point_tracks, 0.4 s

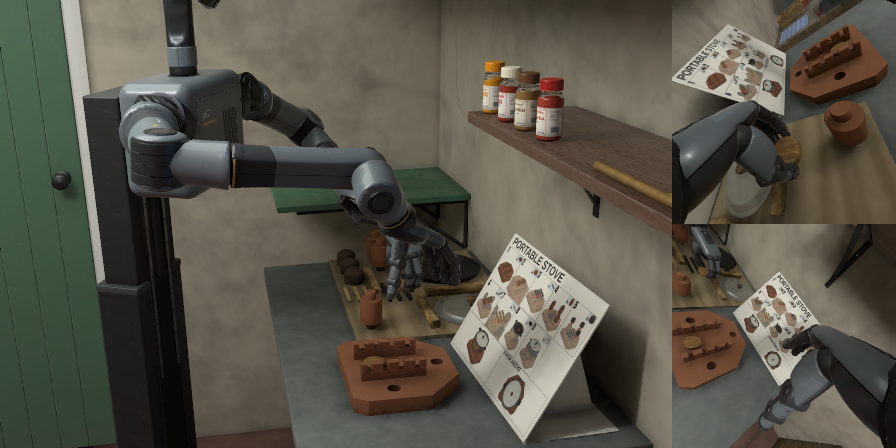R 144 105 1395, 3 95 31, 79 -21 57, 96, tips 17 -13 122, 29 106 123, 6 107 125, -18 107 121. L 165 144 1956, 3 95 31, -55 -24 80, 39, tips 17 -19 123, 26 -74 125, 6 -74 125, -14 -43 57. Base. Camera 845, -3 -95 -31
0: (416.5, 217.7, 1.358)
1: (391.5, 290.8, 1.362)
2: (439.8, 274.4, 1.428)
3: (0.017, -0.013, 0.122)
4: (0.029, 0.106, 0.123)
5: (0.006, 0.107, 0.125)
6: (-0.018, 0.107, 0.121)
10: (401.4, 235.3, 1.919)
11: (394.3, 277.6, 1.979)
12: (409.0, 284.8, 1.932)
13: (0.017, -0.019, 0.123)
14: (0.026, -0.074, 0.125)
15: (0.006, -0.074, 0.125)
16: (-0.014, -0.043, 0.057)
base: (0.000, 0.000, 0.000)

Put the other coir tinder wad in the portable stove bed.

0: (416.8, 217.8, 1.358)
1: (391.8, 291.0, 1.362)
2: (440.1, 274.6, 1.428)
4: (0.029, 0.106, 0.124)
10: (401.5, 238.4, 1.820)
11: (394.3, 284.4, 1.871)
12: (409.3, 288.9, 1.842)
13: (0.018, -0.034, 0.121)
14: (0.025, -0.065, 0.123)
15: (0.006, -0.066, 0.122)
16: (-0.013, -0.042, 0.057)
